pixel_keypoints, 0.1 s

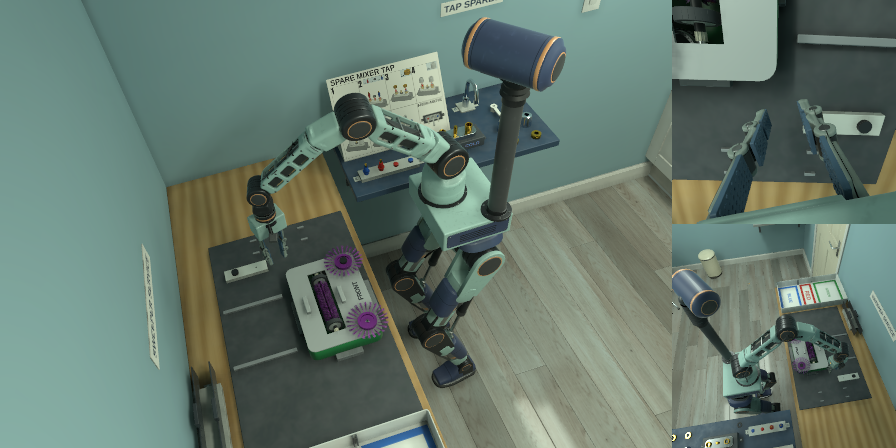R -187 95 1789, 9 66 74, -83 47 -31, 38. Base. Camera 1490, -10 -66 -74

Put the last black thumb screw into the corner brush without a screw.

R422508504434536507424554501 B500500500
